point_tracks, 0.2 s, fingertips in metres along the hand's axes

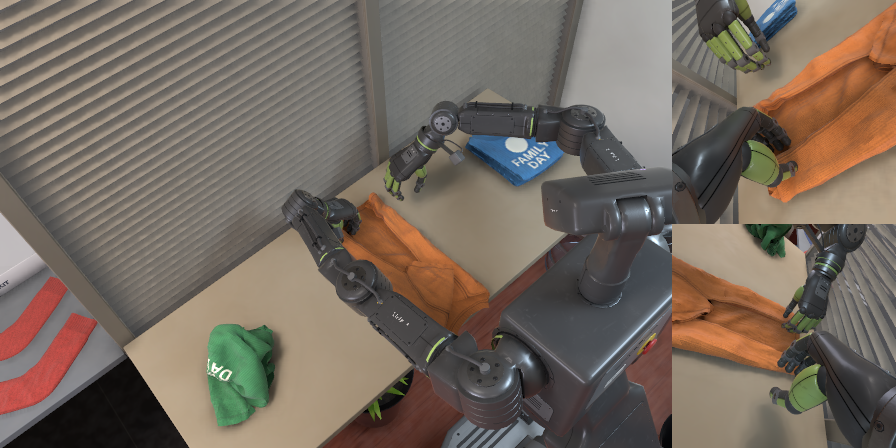R 183 -81 1559, 13 59 80, -93 35 -11, 30, tips 14 24 124, 21 70 125, 4 69 125, -13 70 122, -27 72 110. L 27 26 1577, 11 60 79, -74 58 -34, 24, tips 15 -27 125, 21 -66 125, 4 -66 126, -13 -67 121, -28 -69 109. Base. Camera 1290, -12 -60 -79
0: (406.0, 158.8, 1.463)
1: (416.8, 187.3, 1.561)
2: (398.5, 194.2, 1.556)
3 thumb: (0.014, 0.024, 0.124)
4 index: (0.021, 0.070, 0.125)
5 middle: (0.004, 0.069, 0.125)
6 ring: (-0.013, 0.070, 0.122)
7 little: (-0.027, 0.072, 0.110)
10: (340.6, 203.9, 1.482)
11: (339.3, 238.3, 1.570)
12: (351.7, 228.3, 1.585)
13 thumb: (0.015, -0.027, 0.125)
14 index: (0.021, -0.066, 0.125)
15 middle: (0.004, -0.066, 0.126)
16 ring: (-0.013, -0.067, 0.121)
17 little: (-0.028, -0.069, 0.109)
base: (0.000, 0.000, 0.000)

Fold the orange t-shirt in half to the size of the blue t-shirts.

0: (408.9, 158.2, 1.464)
1: (419.1, 187.2, 1.563)
2: (400.8, 193.8, 1.557)
3 thumb: (0.015, 0.024, 0.124)
6 ring: (-0.013, 0.069, 0.121)
7 little: (-0.027, 0.071, 0.110)
10: (340.7, 204.5, 1.484)
11: (339.3, 238.8, 1.572)
12: (351.7, 228.9, 1.587)
